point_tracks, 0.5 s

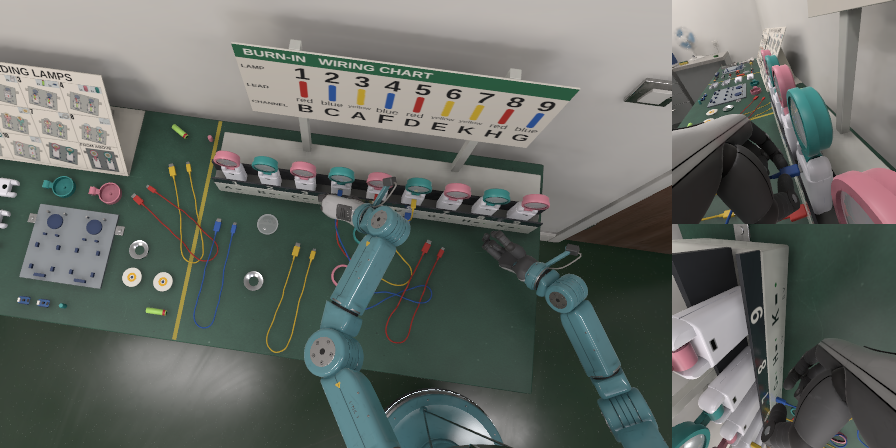R 358 20 1268, -71 -70 2, -13 16 98, 12, tips 17 28 106, 17 66 108, 6 44 74. L 8 -65 1277, 2 -26 96, 100 4 -1, 0, tips 16 -36 106, 18 -57 109, 7 -45 62. Base. Camera 1357, 1 -24 -97
0: (522.1, 266.9, 1.266)
1: (488.5, 230.5, 1.253)
2: (483.0, 232.4, 1.284)
3: (0.017, 0.028, 0.106)
4: (0.017, 0.066, 0.108)
5: (0.006, 0.044, 0.074)
10: (337.6, 207.7, 1.161)
11: (342.5, 196.0, 1.277)
12: (334.1, 195.6, 1.277)
13: (0.016, -0.036, 0.106)
14: (0.018, -0.057, 0.109)
15: (0.007, -0.045, 0.062)
base: (0.000, 0.000, 0.000)

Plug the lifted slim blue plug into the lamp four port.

0: (522.0, 266.6, 1.267)
1: (488.5, 230.2, 1.254)
2: (482.9, 232.1, 1.285)
3: (0.016, 0.028, 0.106)
10: (338.2, 205.4, 1.163)
11: (343.2, 193.8, 1.278)
12: (334.7, 193.4, 1.278)
13: (0.022, -0.054, 0.096)
14: (0.023, -0.037, 0.094)
